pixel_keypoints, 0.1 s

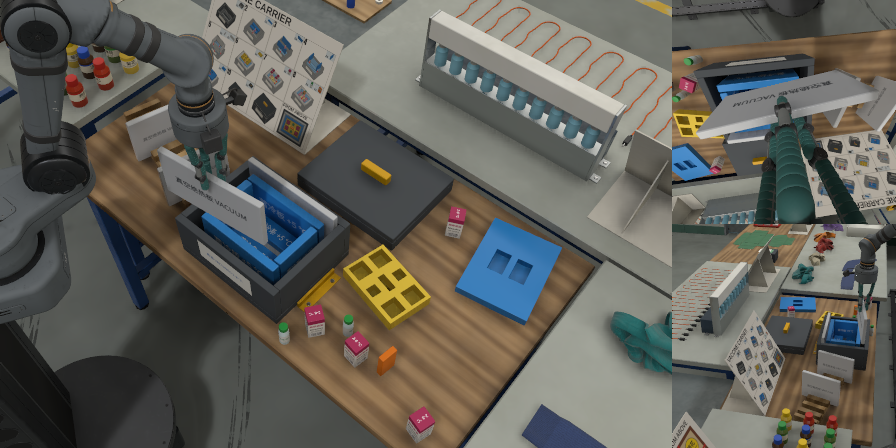R -246 -93 1368, -2 58 81, -100 -6 2, 24. Base. Camera 1345, 2 -59 -81

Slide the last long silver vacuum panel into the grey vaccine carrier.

R377387484394452484375448485 B500500500
